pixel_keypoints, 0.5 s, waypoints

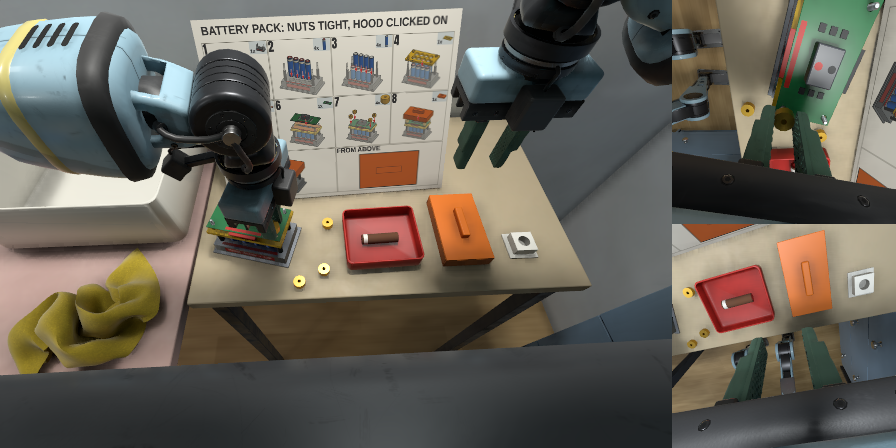R 176 -83 381, -1 53 85, 100 -4 3, 35. L -95 0 464, 0 53 85, 19 -83 52, 19. Base. Head -3 58. Camera 1299, 0 -54 -84

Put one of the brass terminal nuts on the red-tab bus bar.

R695255500 L419424512439490505433517514 B499500500 E500500
